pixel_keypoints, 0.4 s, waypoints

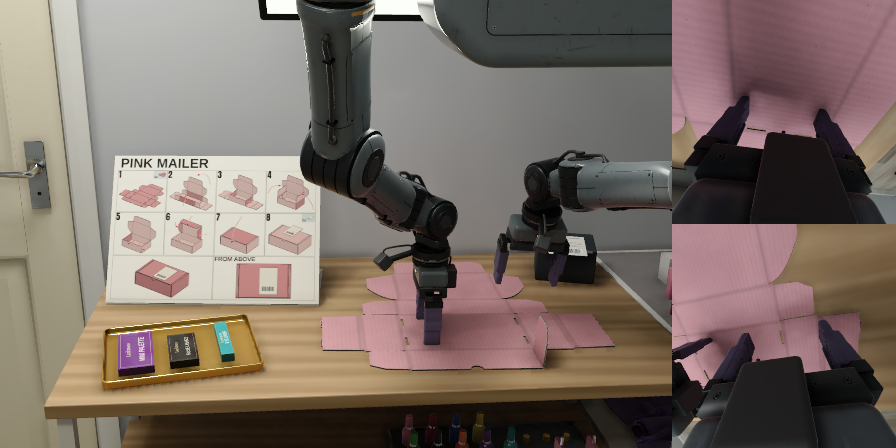R 354 97 1498, -7 83 55, 100 5 5, 94. L 167 184 1460, 0 95 32, 3 32 -95, 94. Base. Camera 655, 0 -95 -32

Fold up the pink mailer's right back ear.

R700517531660593530718595530 L592564499595676502586636498 B500500500
